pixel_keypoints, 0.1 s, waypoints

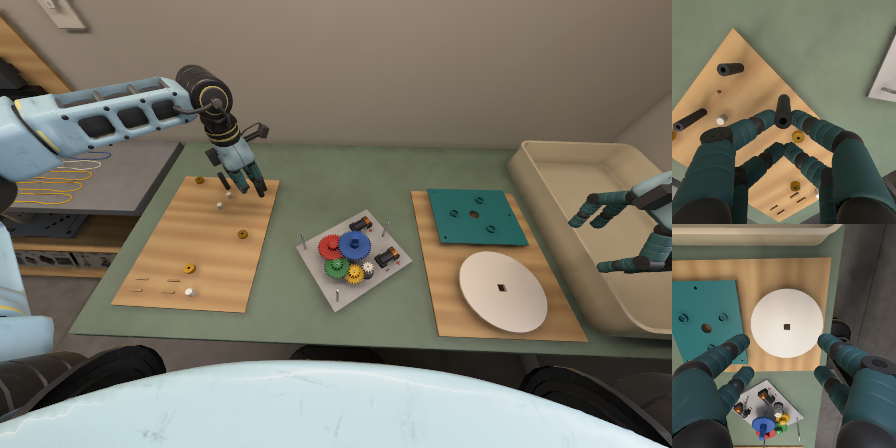R 424 30 354, 0 55 83, -4 83 -55, 64, tips 19 -40 131, 19 40 131, -19 40 131, -19 -40 131. L -219 -100 561, 0 54 84, 67 63 -40, 10, tips 19 12 131, 19 -14 131, -19 -6 130, -19 6 130. Base. Camera 1351, 0 -55 -84

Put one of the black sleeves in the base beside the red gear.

R864451500751496497782561506t500500499i500500500m500500500r500500500 L417403367434470392432461391t500493497i500511495m500507497r500492496 B500500500
